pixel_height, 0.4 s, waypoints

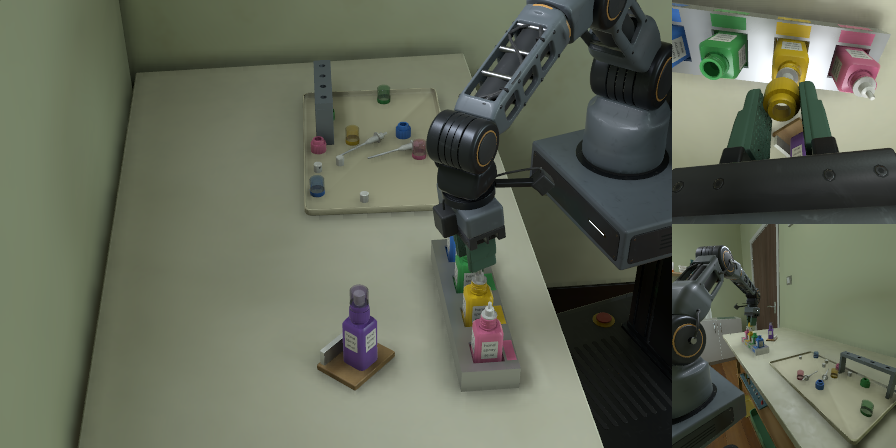R 164 934 1221, 14 99 6, 35 1 -94, 27. Base. Camera 1082, -2 58 81, 100 3 0

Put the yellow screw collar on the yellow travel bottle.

R474261135499500500474 B500500500
